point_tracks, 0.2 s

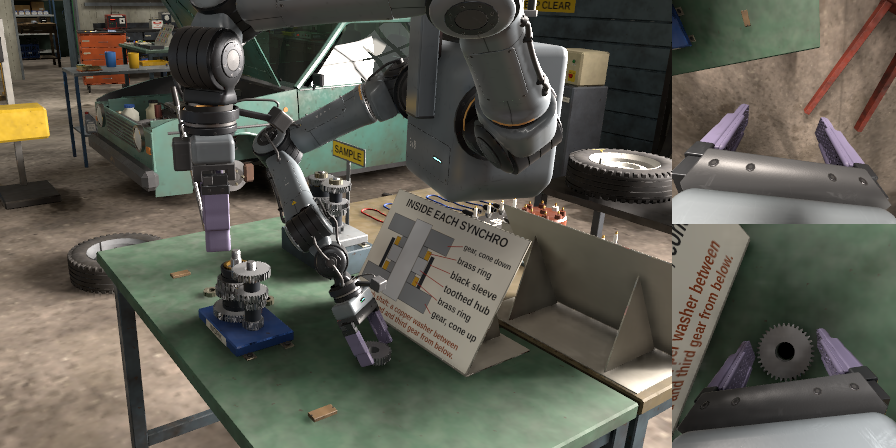R 82 259 1351, 44 89 9, -45 30 -84, 88. L -153 3 825, -1 94 34, 22 33 -92, 94. Base. Camera 732, 1 -94 -34
0: (349.1, 296.5, 1.341)
1: (384.2, 336.0, 1.397)
2: (363.6, 360.0, 1.306)
10: (209.8, 132.2, 0.784)
11: (217.2, 241.8, 0.773)
12: (212.3, 211.3, 0.877)
base: (0.000, 0.000, 0.000)

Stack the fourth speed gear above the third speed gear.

0: (349.2, 296.7, 1.341)
1: (380.6, 340.4, 1.380)
2: (367.7, 355.4, 1.323)
